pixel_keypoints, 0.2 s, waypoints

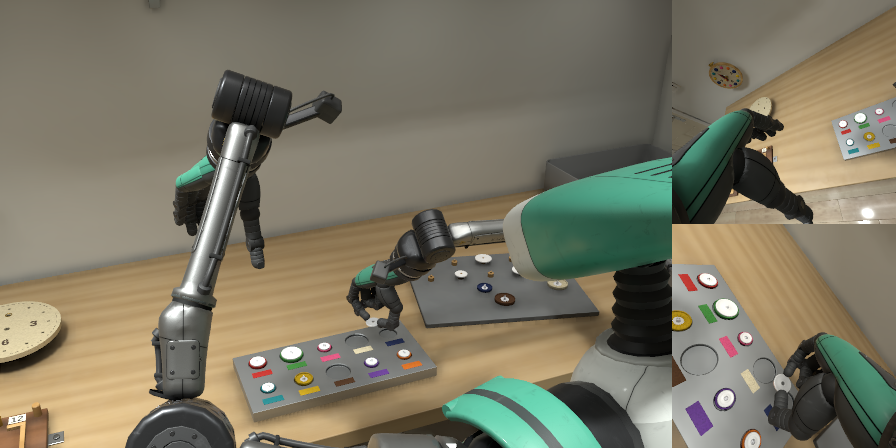R 65 170 1212, 3 90 43, -72 -28 63, 9, tips 17 29 106, 18 63 108, 6 43 66, -10 41 59, -21 40 54. L -123 19 866, 3 90 44, 57 35 -75, 96, tips 15 12 123, 21 -106 124, 4 -106 125, -13 -107 122, -28 -104 102. Base. Camera 1578, -3 -90 -44

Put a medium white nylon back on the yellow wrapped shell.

R489593453497693457485684454t500501499i500496498m500500500r500500500l500500500 L388382500421550500377499500 B500500500
